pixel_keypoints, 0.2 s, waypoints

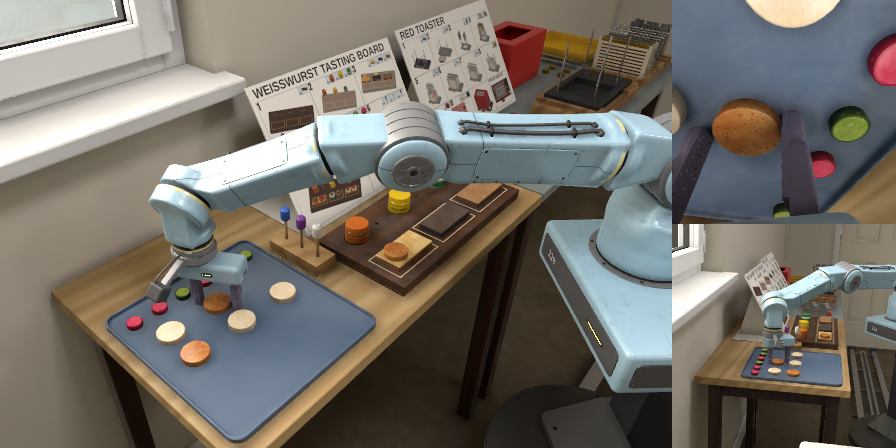R -219 120 920, -1 82 57, -98 -12 16, 53. Camera 647, 0 -82 -57

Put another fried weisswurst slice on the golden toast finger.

R357520500387612500347603500
